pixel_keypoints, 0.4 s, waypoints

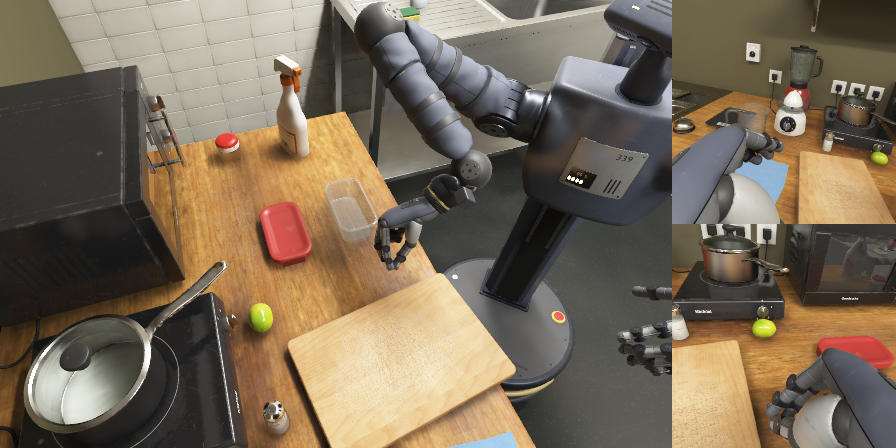R 109 74 809, -13 93 35, -98 -17 8, 0, tips 15 42 124, 24 50 125, 6 50 125, -10 41 61, -22 40 56. L 406 123 570, -67 17 73, 61 -43 66, 96, tips 15 12 123, 21 -106 124, 4 -106 125, -13 -107 122, -28 -104 102. Camera 782, -1 -64 -77

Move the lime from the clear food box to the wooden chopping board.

R557471499563565494523551504t500461501i502540502m501537502r500498503l501499503 L890632500
